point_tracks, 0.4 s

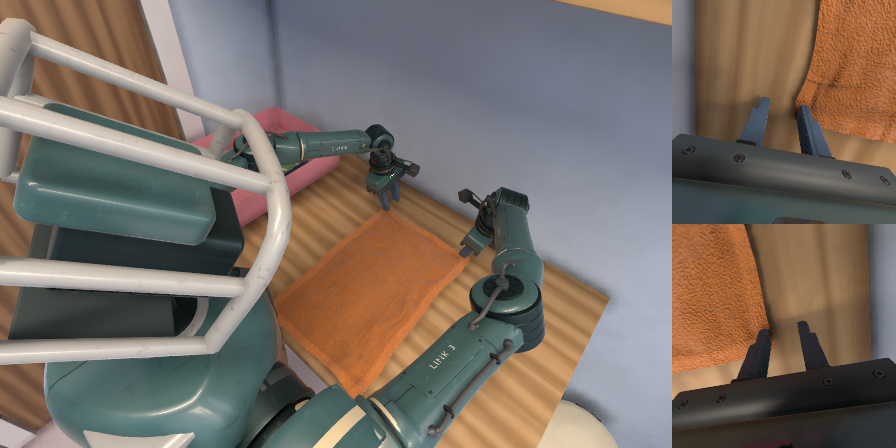R 334 59 899, -4 46 89, 69 -63 36, 33. L 155 -63 1014, 25 67 70, -69 63 -36, 33. Base. Camera 1475, 2 -69 -72
0: (488.1, 224.8, 0.793)
1: (462.1, 253.7, 0.889)
2: (473.9, 239.9, 0.909)
10: (383.2, 167.6, 0.931)
11: (383.8, 206.5, 1.005)
12: (395.8, 195.1, 1.024)
base: (0.000, 0.000, 0.000)

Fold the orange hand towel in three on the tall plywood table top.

0: (488.2, 222.4, 0.779)
1: (463.5, 250.6, 0.881)
2: (478.0, 232.7, 0.898)
10: (382.0, 165.0, 0.917)
11: (384.6, 203.6, 0.996)
12: (398.9, 188.5, 1.013)
